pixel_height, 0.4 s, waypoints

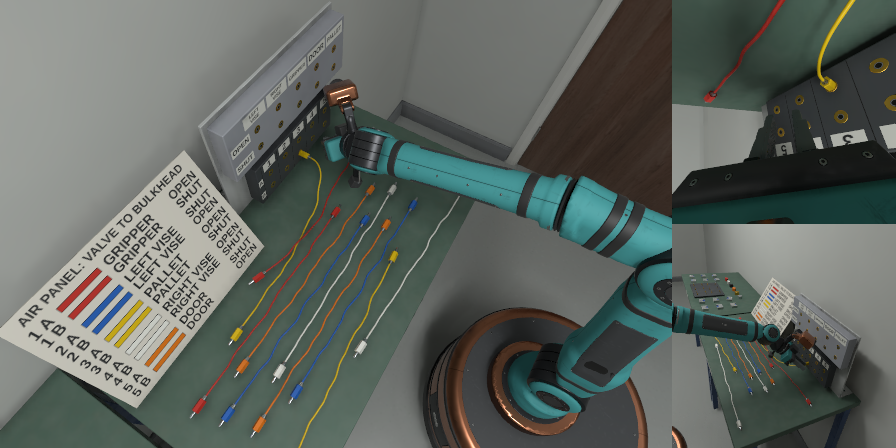R 7 804 700, -35 63 69, -90 -1 -44, 23. Camera 897, 2 87 49, 100 -2 0

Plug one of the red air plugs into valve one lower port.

R347132091499561499500
